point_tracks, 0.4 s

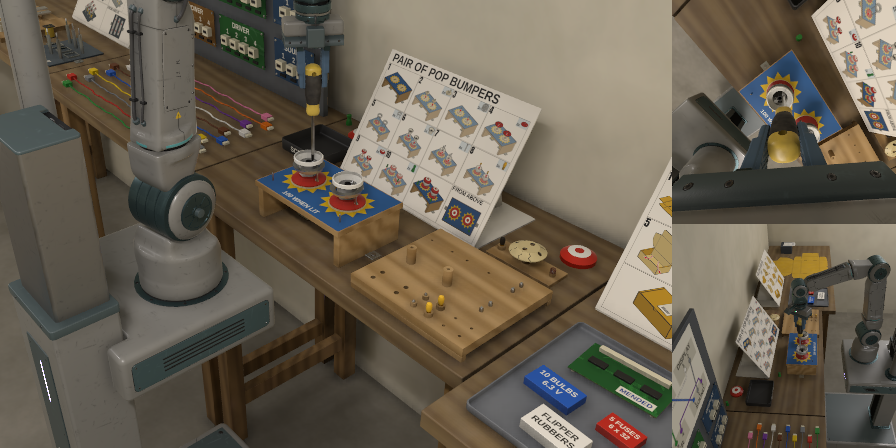R -44 -276 1482, -1 86 50, 99 -8 15, 31. Base. Camera 821, 1 -85 -53
0: (311.7, 17.2, 1.422)
1: (298.8, 80.1, 1.478)
2: (325.0, 78.8, 1.486)
base: (0.000, 0.000, 0.000)

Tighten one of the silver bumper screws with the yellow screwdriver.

0: (309.0, 17.0, 1.421)
1: (305.9, 82.6, 1.466)
2: (316.1, 75.7, 1.498)
